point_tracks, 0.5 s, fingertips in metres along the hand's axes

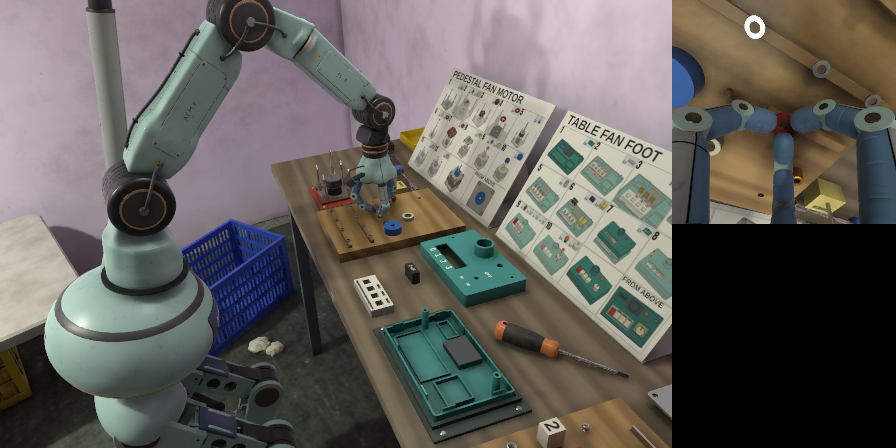R 101 -31 1236, 8 87 49, -26 -46 85, 14, tips 0 -16 133, 13 7 133, -12 6 133. Base. Camera 633, -9 -86 -50
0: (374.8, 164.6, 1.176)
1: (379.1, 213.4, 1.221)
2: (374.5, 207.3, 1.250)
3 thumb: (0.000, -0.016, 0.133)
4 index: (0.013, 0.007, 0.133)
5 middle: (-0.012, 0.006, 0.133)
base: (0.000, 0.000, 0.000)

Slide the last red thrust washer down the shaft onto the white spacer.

0: (372.6, 152.2, 1.166)
1: (376.0, 200.6, 1.217)
2: (373.4, 197.1, 1.234)
3 thumb: (0.000, -0.012, 0.130)
4 index: (0.008, 0.004, 0.130)
5 middle: (-0.007, 0.004, 0.130)
